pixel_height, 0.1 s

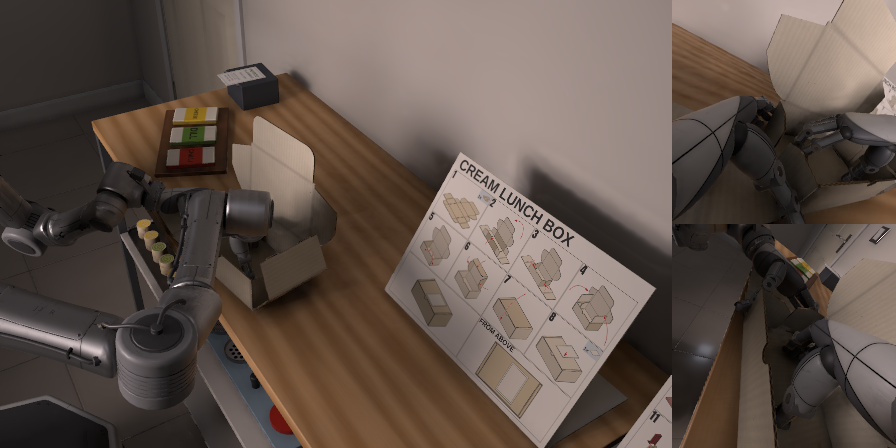R -176 903 1060, 1 100 1, -20 -1 98, 98, tips 9 -5 133, 25 108 136, 7 109 134, -11 110 132. L -231 887 1141, 61 42 -67, -74 0 -67, 104, tips 7 30 121, 25 -134 120, 7 -132 121, -11 -129 121. Base. Camera 920, 0 60 80, 100 0 0

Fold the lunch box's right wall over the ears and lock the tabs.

R244267007498500501501t500501500i500501500m500498501r500500500 L221232031500500500500t499497501i499503502m500500500r500500500 B500500500
